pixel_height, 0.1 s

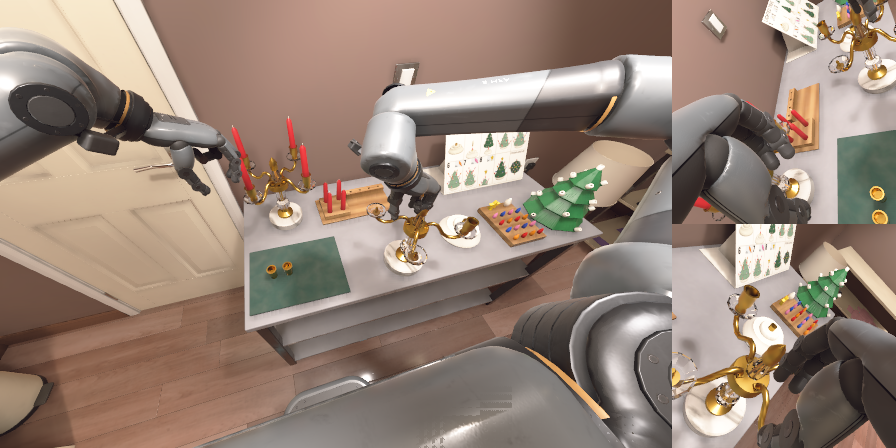R 160 373 356, 1 100 -1, 87 -1 49, 41, tips 16 18 124, 26 76 125, 6 75 125, -13 40 67. L -223 273 336, 0 100 2, -71 1 -70, 39, tips 17 -19 124, 26 -75 125, 6 -75 125, -13 -40 67. Base. Head -16 50. Camera 683, 0 77 64, 100 0 0

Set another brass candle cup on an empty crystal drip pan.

R381213297500486500501t500500500i500500500m500500500r500500500 L217180410500500500501t500500500i500500500m500500500r500500500 B500500500 E500500
